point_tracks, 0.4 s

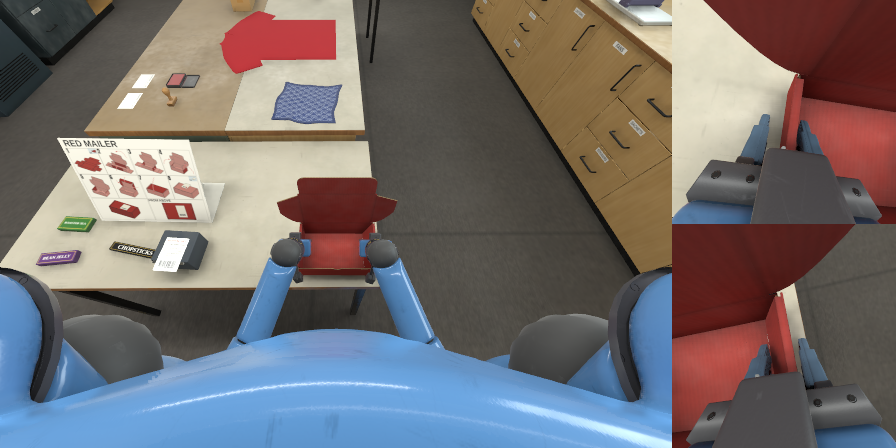R 119 71 837, 1 -2 100, 100 2 -1, 41. L -124 68 840, 1 -3 100, 100 2 -1, 40. Base. Head 0 60. Camera 1597, 0 -50 -87
0: (375.0, 248.1, 0.717)
1: (360.7, 243.5, 0.837)
2: (378.3, 243.9, 0.836)
10: (292.9, 247.3, 0.720)
11: (307.9, 243.0, 0.839)
12: (290.5, 242.6, 0.840)
base: (0.000, 0.000, 0.000)
head: (-0.001, 1.049)

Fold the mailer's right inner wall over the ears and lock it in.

0: (376.9, 242.5, 0.679)
1: (361.9, 238.1, 0.800)
2: (380.1, 238.5, 0.799)
10: (290.4, 241.8, 0.682)
11: (306.5, 237.7, 0.802)
12: (288.2, 237.3, 0.802)
